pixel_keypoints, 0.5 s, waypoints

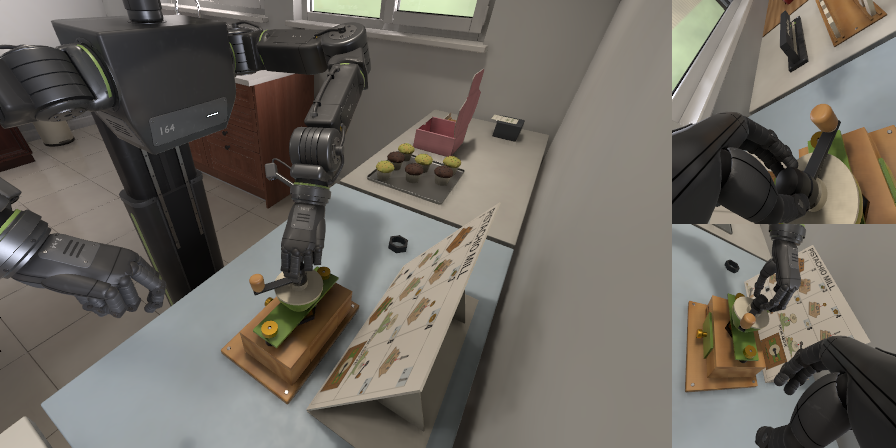R -251 96 379, -5 78 62, 97 -12 22, 38, tips 12 14 104, 20 65 105, 6 64 105, -9 34 55, -18 33 50. L -67 75 541, -4 78 62, 16 -61 78, 21, tips 13 -21 104, 20 -54 105, 5 -55 105, -8 -34 55, -18 -32 49. Base. Camera 591, 4 -79 -62

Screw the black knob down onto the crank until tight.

R247501501267623502316611499t500500500i500500500m500500500r500500500l500500500 L457479501466559481454567520t500480494i498510497m500508497r500500496l501500497 B500500500
